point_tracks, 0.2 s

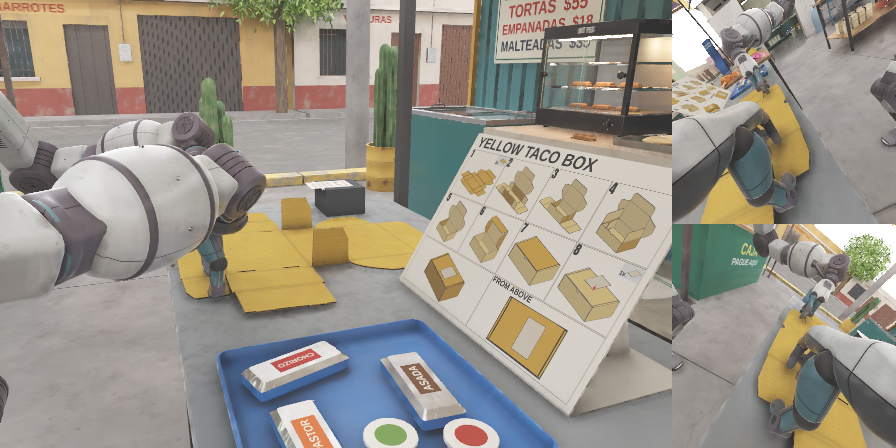R -218 103 922, -3 92 38, -34 -37 87, 38, tips 24 16 141, 23 95 140, 9 54 92. L -327 14 1223, 3 98 19, -34 -16 93, 35, tips 23 -20 139, 23 -96 140, 9 -55 93. Base. Camera 374, 0 -96 -28
0: (207.0, 218.2, 0.876)
1: (213.7, 289.0, 0.897)
2: (209.4, 273.8, 0.947)
3: (0.024, 0.016, 0.141)
4: (0.023, 0.095, 0.140)
5: (0.009, 0.054, 0.092)
10: (191.1, 177.9, 1.200)
11: (194.4, 227.0, 1.248)
12: (196.5, 231.1, 1.197)
13: (0.023, -0.020, 0.139)
14: (0.023, -0.096, 0.140)
15: (0.009, -0.055, 0.093)
base: (0.000, 0.000, 0.000)

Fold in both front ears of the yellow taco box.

0: (206.2, 217.1, 0.880)
1: (212.2, 285.3, 0.909)
2: (209.0, 274.1, 0.945)
3: (0.021, 0.028, 0.136)
4: (0.024, 0.096, 0.140)
5: (0.009, 0.054, 0.093)
10: (190.9, 178.1, 1.196)
11: (194.6, 228.1, 1.236)
12: (196.0, 231.0, 1.199)
13: (0.022, -0.032, 0.133)
14: (0.024, -0.095, 0.140)
